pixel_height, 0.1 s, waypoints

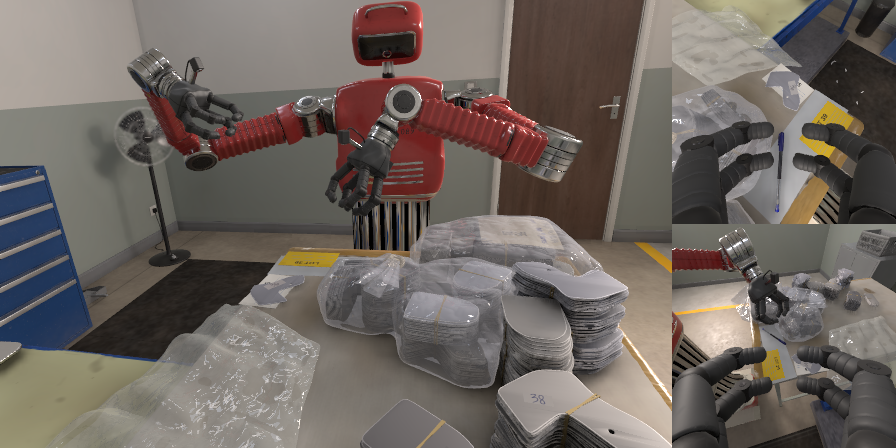R -232 79 865, 75 55 -37, -44 -1 -90, 29, tips 18 -24 131, 18 21 131, -18 21 131, -18 -21 131. L 0 241 770, -54 81 -26, -43 0 90, 27, tips 18 25 131, 18 -18 131, -18 -18 131, -18 18 131. Camera 382, -2 33 94, 100 6 0

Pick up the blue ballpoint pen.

R228128304500500500494t500503499i500496498m500496498r500504498 L350211135499496501494t500494500i500501500m500501500r500499500
